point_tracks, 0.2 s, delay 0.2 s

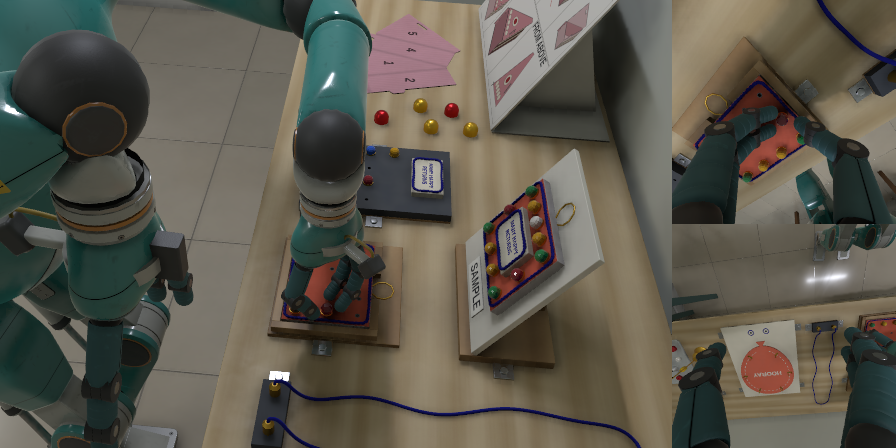R -148 102 590, -3 73 68, 15 -67 73, 126, tips 0 -75 146, 12 74 147, -12 74 147. L -12 93 936, -3 73 68, -77 42 -48, 18, tips 0 20 145, 12 -15 147, -12 -16 147. Base. Camera 744, 3 -73 -68
0: (114.1, 244.4, 0.509)
1: (103.4, 442.4, 0.537)
2: (168.6, 287.9, 0.643)
3: (0.000, -0.075, 0.146)
4: (0.012, 0.074, 0.147)
5: (-0.012, 0.074, 0.147)
10: (326.4, 227.9, 0.854)
11: (312.2, 308.0, 0.927)
12: (336.8, 293.4, 0.945)
13: (0.000, 0.020, 0.145)
14: (0.012, -0.015, 0.147)
15: (-0.012, -0.016, 0.147)
base: (0.000, 0.000, 0.000)

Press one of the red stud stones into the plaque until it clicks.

0: (113.9, 244.3, 0.509)
1: (103.3, 442.4, 0.537)
2: (168.5, 287.8, 0.643)
10: (352.4, 210.5, 0.870)
11: (325.9, 295.1, 0.932)
12: (349.8, 283.8, 0.953)
13: (0.000, 0.018, 0.146)
14: (0.012, -0.016, 0.147)
